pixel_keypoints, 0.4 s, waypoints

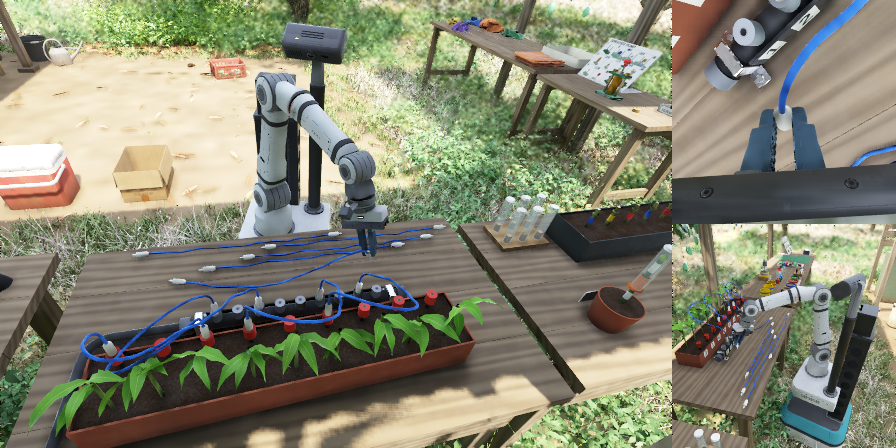R 87 70 901, 16 91 39, -90 -2 43, 12. Base. Camera 726, 6 -77 -64

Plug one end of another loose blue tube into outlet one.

R531471497539541470531542457 B500500500
